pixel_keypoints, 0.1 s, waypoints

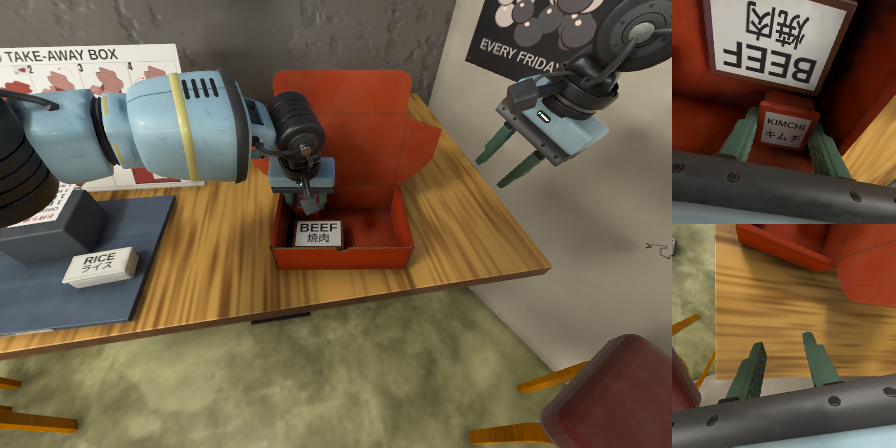R 256 -89 430, -19 48 86, -49 -80 34, 41. L -60 -44 563, -1 44 90, -100 0 -1, 51. Base. Head 0 50. Camera 456, 0 -64 -77

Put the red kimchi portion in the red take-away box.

R725319500 L467431544457480535487479535 B500500500 E498500
